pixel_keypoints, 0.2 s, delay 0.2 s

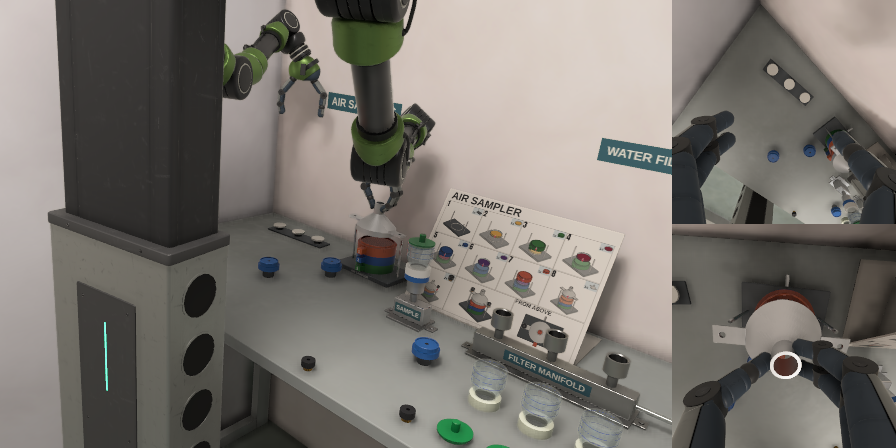R 115 -51 1481, -9 95 30, 83 24 -50, 18, tips 0 -19 145, 12 17 146, -12 17 146. L -101 -333 1649, -10 95 30, 99 11 -3, 96, tips 0 57 145, 12 -56 147, -12 -56 147. Base. Camera 582, 9 -95 -30

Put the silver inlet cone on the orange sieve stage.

R548411510540475508548478513t500514495i500489496m500489496 L468266500486332500444326500t500501500i500500500m500500500 B500500500
